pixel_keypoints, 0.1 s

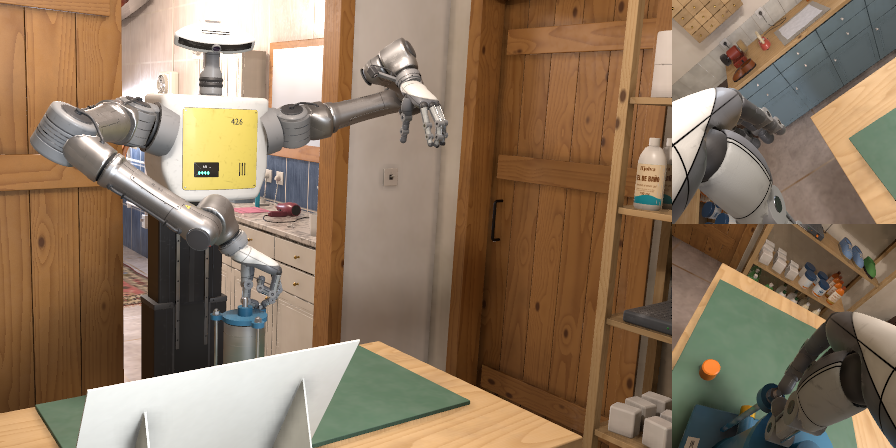R -167 181 1577, -4 99 16, 95 -2 32, 0, tips 18 40 123, 19 61 123, 7 48 68, -11 47 60. L 199 -208 1769, -4 99 17, -56 -16 81, 104, tips 9 10 133, 25 -112 135, 7 -113 135, -11 -113 131. Base. Camera 626, 4 -99 -16

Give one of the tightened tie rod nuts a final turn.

R424542502418622502427621502t503531482i507473481m500500500r500499500 L582299500563371500596375500 B500500500
